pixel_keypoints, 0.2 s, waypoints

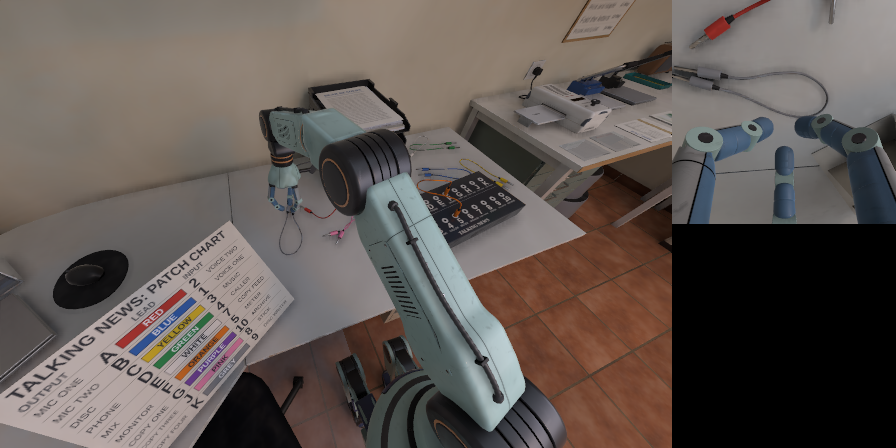R -155 -59 724, -4 75 66, -10 65 -75, 23, tips 0 -19 146, 17 9 147, -16 10 146. Base. Camera 1393, 0 -62 -79

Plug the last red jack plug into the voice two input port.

R457418530460458533456467548i500501500m499500500 B500500500
